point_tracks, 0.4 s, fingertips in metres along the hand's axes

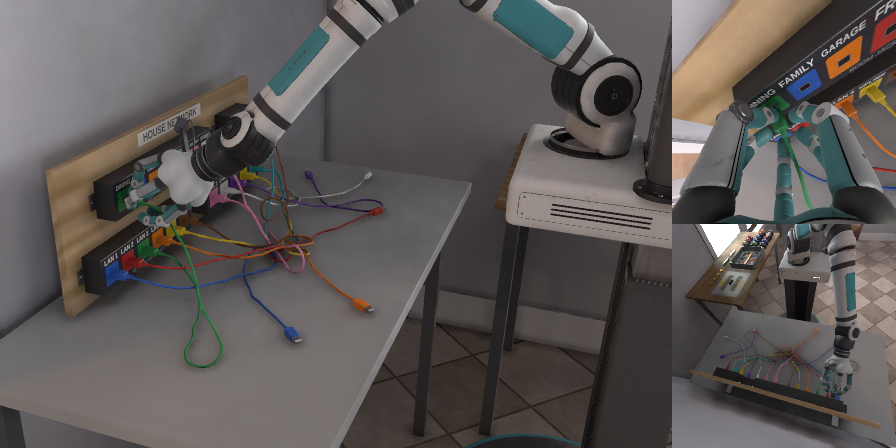R -337 -37 1329, -79 39 48, 52 84 17, 31, tips 0 -24 146, 22 -7 147, 14 19 147, -14 19 147, -22 -7 146. Base. Camera 707, 3 -91 -41
0: (190.2, 172.8, 1.272)
1: (134.2, 189.4, 1.325)
2: (150.6, 214.1, 1.334)
3 thumb: (0.000, -0.024, 0.146)
4 index: (0.022, -0.007, 0.147)
5 middle: (0.014, 0.019, 0.147)
6 ring: (-0.014, 0.019, 0.147)
7 little: (-0.022, -0.007, 0.146)
base: (0.000, 0.000, 0.000)

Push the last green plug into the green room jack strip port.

0: (196.8, 183.5, 1.274)
1: (136.5, 189.7, 1.321)
2: (149.8, 215.7, 1.334)
3 thumb: (0.000, -0.023, 0.147)
4 index: (0.022, -0.008, 0.147)
7 little: (-0.023, -0.007, 0.147)
